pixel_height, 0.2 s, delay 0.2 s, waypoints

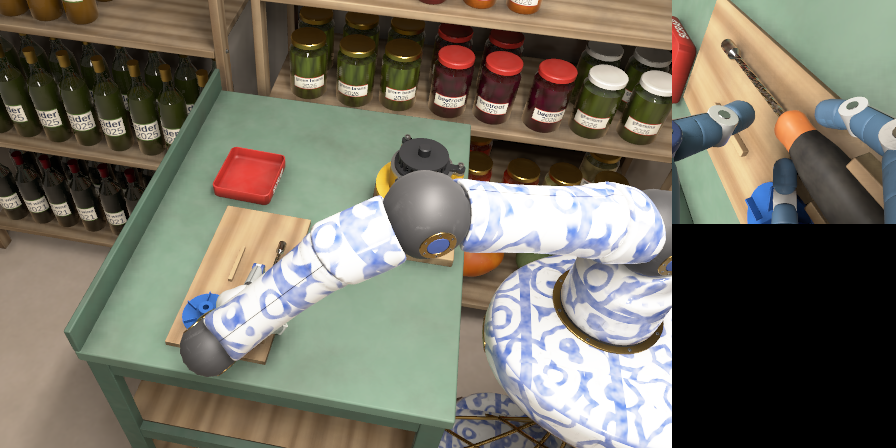R -101 836 599, 15 63 76, -13 77 -62, 47, tips 0 -30 146, 27 16 147, -27 17 147. Base. Camera 879, 2 73 68, 100 -3 0

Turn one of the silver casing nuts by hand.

R258288070500500500504t500498501i502501500m498501500 B500500500
